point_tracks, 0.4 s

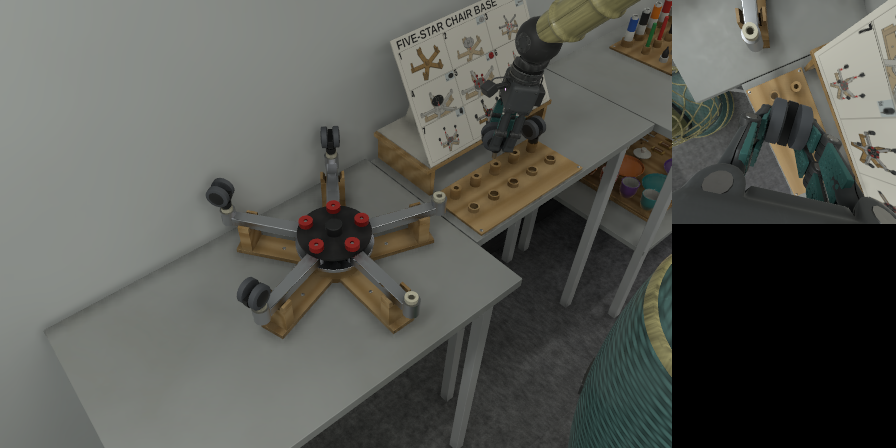R 355 -189 1351, -13 69 71, 3 -71 70, 41. Camera 1033, -4 -70 -71
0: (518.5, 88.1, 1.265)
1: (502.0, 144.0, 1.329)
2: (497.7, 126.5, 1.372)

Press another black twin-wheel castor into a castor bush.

0: (494.2, 114.0, 1.209)
1: (487.1, 171.9, 1.270)
2: (470.0, 158.8, 1.301)
